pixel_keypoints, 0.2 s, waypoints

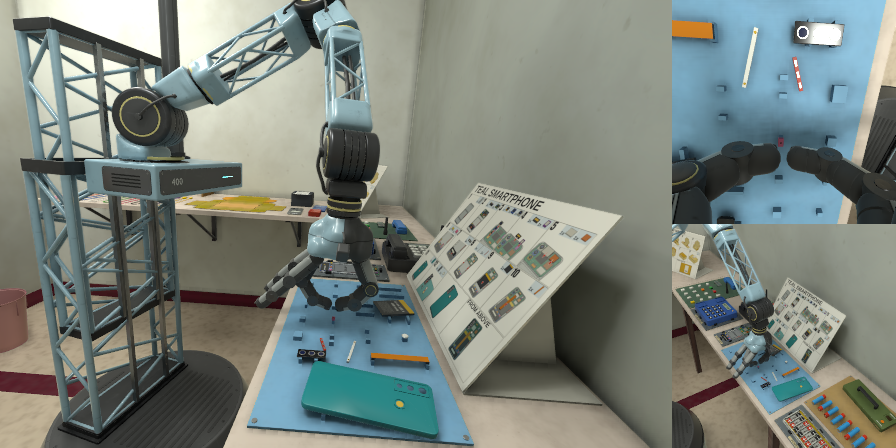R -6 155 580, -10 97 22, -99 -11 1, 5, tips 0 -15 158, 30 125 157, 0 13 160, -30 124 157. Camera 314, 6 -97 -22

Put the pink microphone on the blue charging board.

R503544510504636509488634509t500500501i500500500m500500500r500500500
